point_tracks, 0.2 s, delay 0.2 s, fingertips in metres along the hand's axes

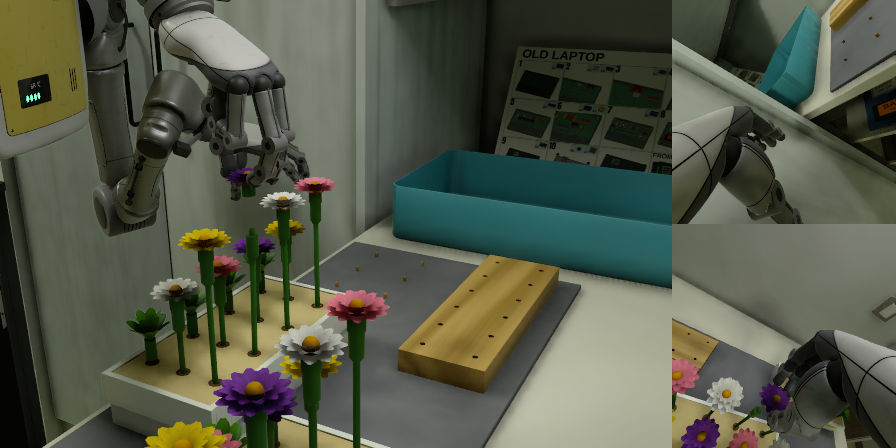R -85 -55 721, 1 94 34, 75 22 -63, 29, tips 14 25 134, 26 72 136, 7 70 135, -11 45 64. L -119 -62 1327, 19 75 63, -97 22 3, 104, tips 9 10 133, 25 -112 135, 6 -113 135, -11 -113 131. Base. Camera 459, -1 -94 -34
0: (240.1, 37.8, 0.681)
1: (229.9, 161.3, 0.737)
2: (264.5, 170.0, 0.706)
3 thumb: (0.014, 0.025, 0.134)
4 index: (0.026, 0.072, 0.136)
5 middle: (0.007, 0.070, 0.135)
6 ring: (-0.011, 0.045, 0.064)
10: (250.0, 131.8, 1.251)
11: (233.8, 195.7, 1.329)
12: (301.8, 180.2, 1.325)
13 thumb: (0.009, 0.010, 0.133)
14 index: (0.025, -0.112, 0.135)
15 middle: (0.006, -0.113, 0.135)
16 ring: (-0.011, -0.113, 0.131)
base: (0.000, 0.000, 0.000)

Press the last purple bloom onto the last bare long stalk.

0: (240.8, 37.3, 0.683)
1: (235.5, 161.8, 0.734)
2: (259.7, 167.8, 0.712)
3 thumb: (0.012, 0.031, 0.133)
4 index: (0.026, 0.069, 0.135)
5 middle: (0.007, 0.067, 0.135)
10: (249.9, 131.8, 1.251)
11: (233.7, 195.7, 1.328)
12: (301.7, 180.2, 1.325)
